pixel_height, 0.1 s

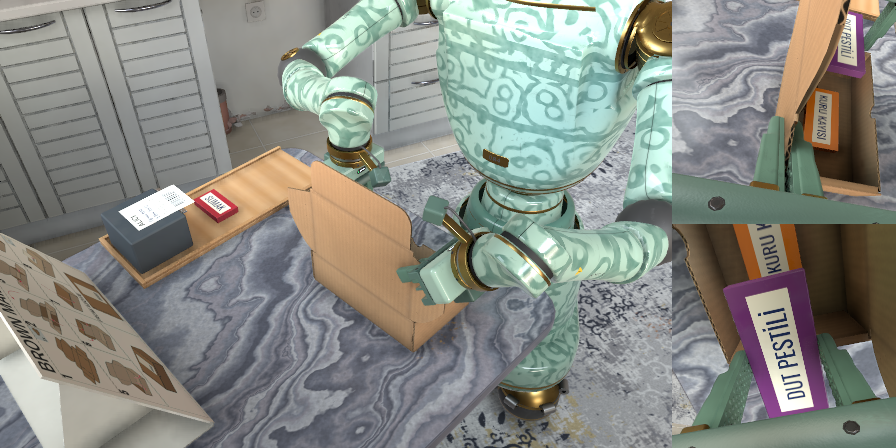R -4 643 775, 0 100 1, -72 1 -69, 54. L 73 588 582, -53 65 55, 72 1 69, 2. Base. Camera 752, -3 65 76, 100 5 0

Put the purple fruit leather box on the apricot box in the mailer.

R373230104499500500499 L408271164500500500498 B500500500
